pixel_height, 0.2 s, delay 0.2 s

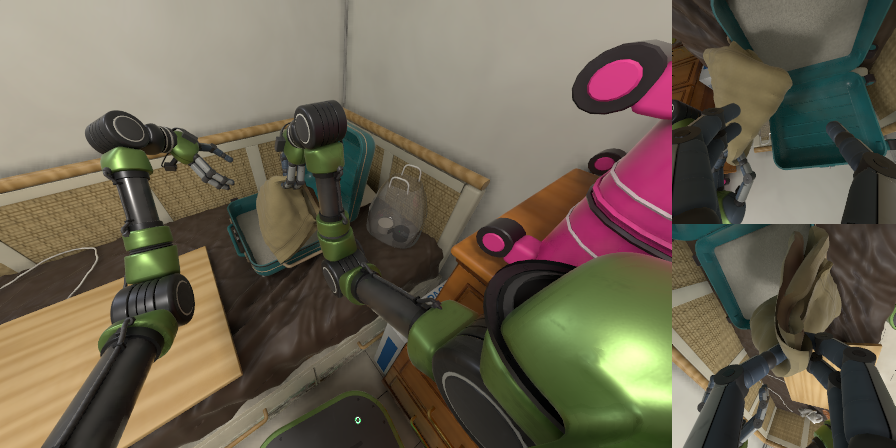R -133 335 522, -34 92 20, 40 34 -85, 2, tips 0 -2 142, 12 20 144, -12 14 148. L -313 340 570, 60 75 28, -24 -16 96, 95, tips 0 57 146, 12 -55 147, -12 -55 146. Base. Head -24 44. Camera 725, 0 70 72, 100 0 0

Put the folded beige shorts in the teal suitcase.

R286177391500500500498t500520487i500487496m500472486 L226170385500500500501t500501500i500500500m500500500 B500500500
